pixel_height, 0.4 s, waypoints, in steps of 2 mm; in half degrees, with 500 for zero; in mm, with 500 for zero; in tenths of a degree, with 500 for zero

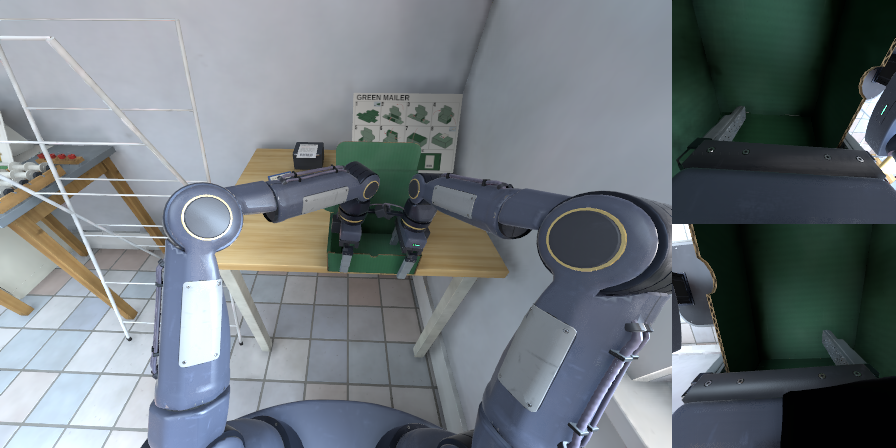R 170 528 429, -14 99 -3, 2 4 100, 109. L 23 517 441, -12 99 -4, -4 -4 -100, 110. Base. Camera 1345, 0 69 73, 100 0 0

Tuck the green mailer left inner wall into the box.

R397261400491500500501 L334252410500500501500 B500500499
